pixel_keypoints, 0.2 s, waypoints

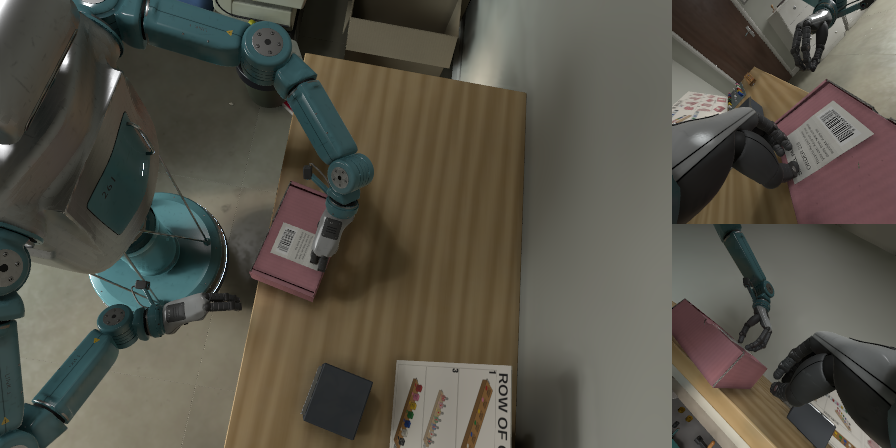R -219 169 1025, 72 7 69, 67 -32 -67, 6, tips 15 37 123, 21 56 125, 4 59 125. L -30 57 1069, -8 32 94, 27 -91 33, 19, tips 16 -32 122, 21 -65 124, 4 -66 124. Base. Camera 1919, 8 -30 -95

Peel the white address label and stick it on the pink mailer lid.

R338602535389596528393593532t501510496i499493497m500496498 L489512504488523505482552503t500506502i500498501m500498501 B500500500
